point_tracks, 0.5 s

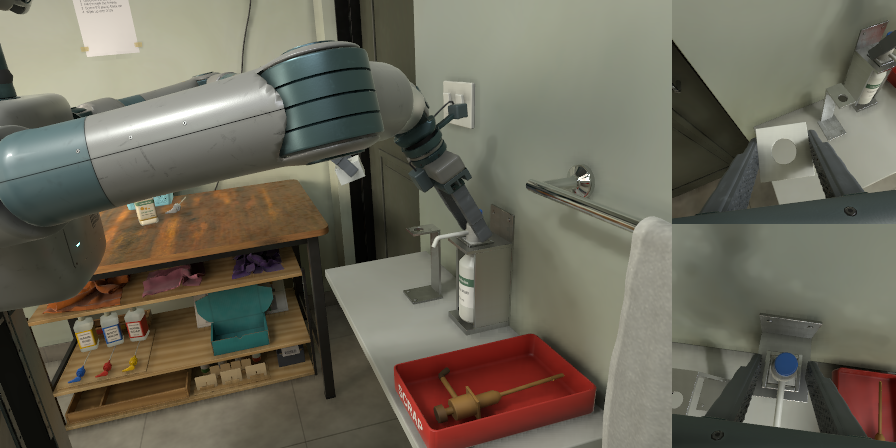R 250 6 854, 56 73 39, 23 32 -92, 56. L 35 -132 1078, 74 64 21, -4 35 -94, 57. Base. Camera 522, -9 -93 -34
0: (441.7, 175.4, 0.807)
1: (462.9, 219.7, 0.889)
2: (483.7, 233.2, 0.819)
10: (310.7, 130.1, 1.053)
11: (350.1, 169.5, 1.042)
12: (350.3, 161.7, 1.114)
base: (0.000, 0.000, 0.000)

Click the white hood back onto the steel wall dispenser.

0: (418.6, 147.3, 0.745)
1: (444.2, 196.0, 0.828)
2: (466.2, 208.5, 0.759)
10: (325.6, 128.0, 1.008)
11: (365.3, 170.3, 1.006)
12: (363.2, 163.6, 1.069)
